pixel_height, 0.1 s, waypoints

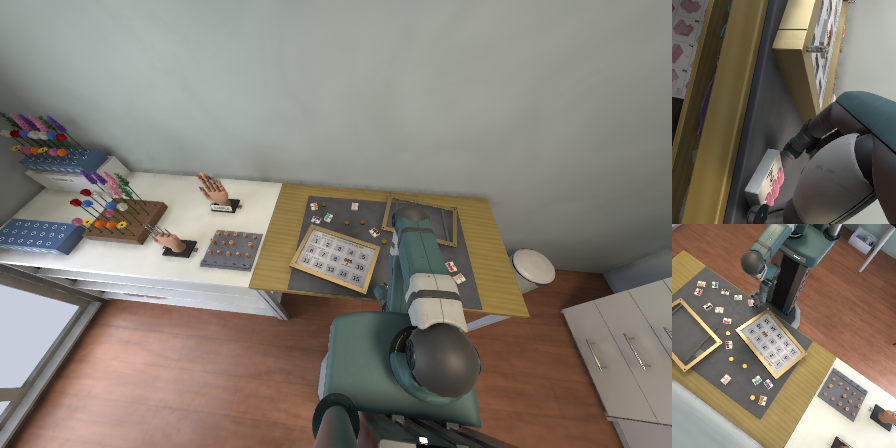R 227 944 302, 55 71 44, -63 0 78, 25, tips 15 17 124, 15 72 126, 6 44 69. Base. Camera 967, 0 83 56, 100 0 0

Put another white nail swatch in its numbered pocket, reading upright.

R388288036505496494486t501508499i501492499m500500497 B500500499
